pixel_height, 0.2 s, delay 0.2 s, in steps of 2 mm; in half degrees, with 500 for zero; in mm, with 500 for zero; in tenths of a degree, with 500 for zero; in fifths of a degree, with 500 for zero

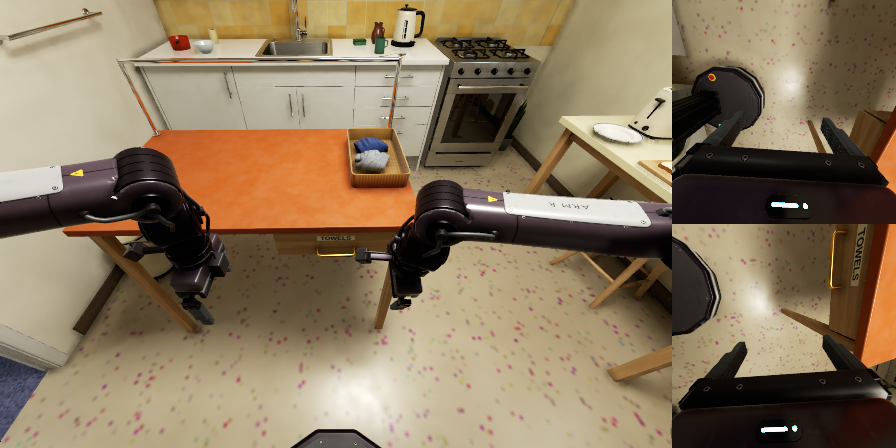R 131 528 329, -3 95 30, -2 -30 95, 110. L -246 488 276, 0 100 0, 0 0 100, 110. Base. Head 0 46. Camera 1411, 0 72 69, 100 0 0

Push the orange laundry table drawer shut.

R403279450490501498500 L216290461 B500500500
